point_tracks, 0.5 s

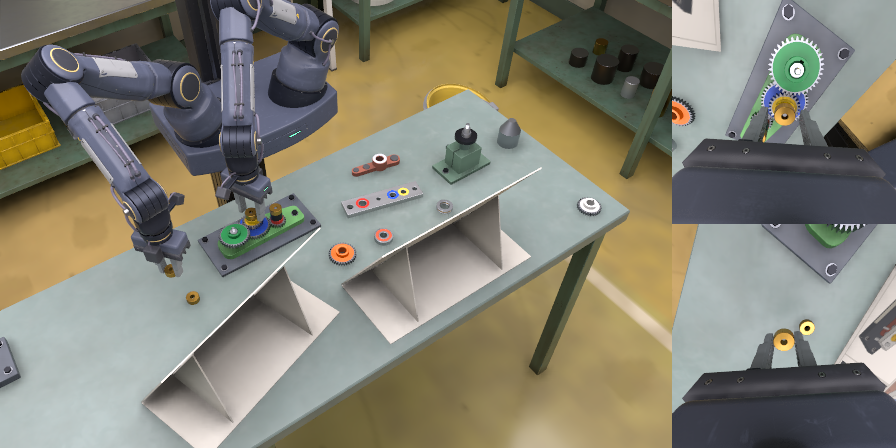R -371 100 1462, 3 66 75, 96 20 -22, 29. L -204 -31 1569, 3 66 76, -85 -38 36, 45. Base. Camera 2091, -3 -66 -75
0: (157.1, 233.3, 1.371)
1: (160.0, 265.3, 1.467)
2: (179.5, 270.1, 1.456)
10: (244.1, 174.7, 1.478)
11: (239.8, 205.2, 1.581)
12: (261.5, 215.2, 1.557)
base: (0.000, 0.000, 0.000)

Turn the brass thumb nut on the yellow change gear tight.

0: (157.1, 233.2, 1.371)
1: (165.7, 266.6, 1.464)
2: (173.7, 268.6, 1.459)
10: (244.0, 174.6, 1.479)
11: (246.7, 209.4, 1.571)
12: (254.5, 210.8, 1.568)
